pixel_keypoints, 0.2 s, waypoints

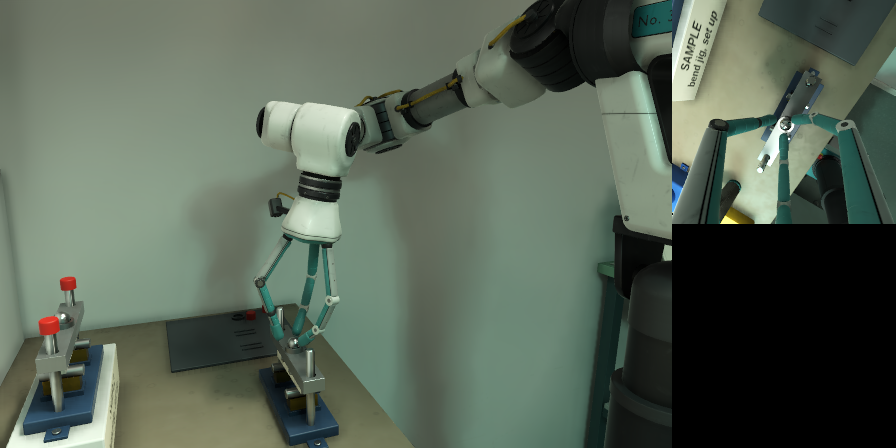R -63 159 727, -18 97 18, 93 11 35, 27, tips 0 -20 200, 17 10 199, -17 9 199. Base. Camera 416, 0 -98 -21

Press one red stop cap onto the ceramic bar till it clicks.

R467499507436615507469616510t500498500i502501501m498502501 B500500500
